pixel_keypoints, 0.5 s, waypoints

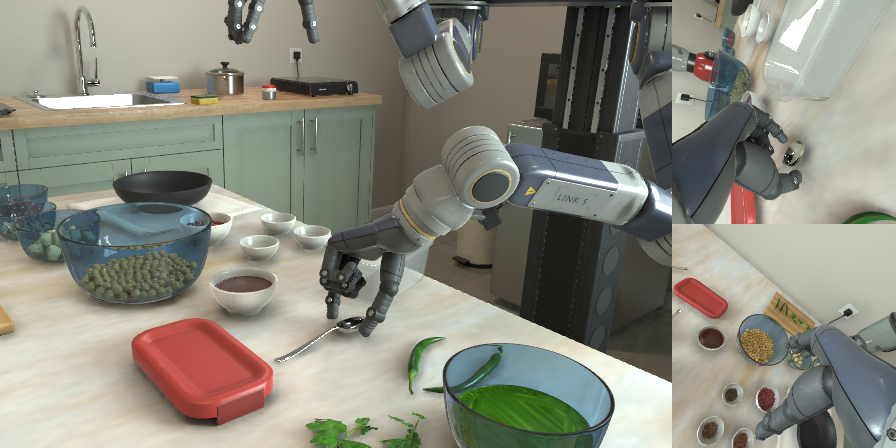R -80 -271 873, -3 95 31, -78 17 -60, 96, tips 15 -12 123, 21 106 124, 4 106 125, -13 107 122, -28 104 102. L 17 111 737, -32 95 0, 70 24 -68, 25, tips 15 -19 124, 16 -74 125, 6 -44 74, -10 -40 66, -21 -39 60. Camera 350, 3 -95 -30

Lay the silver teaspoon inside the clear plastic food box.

R443110500476218500408216500 L543504503524652505501635501t500497500i499502500m500500500r500501500l501500500
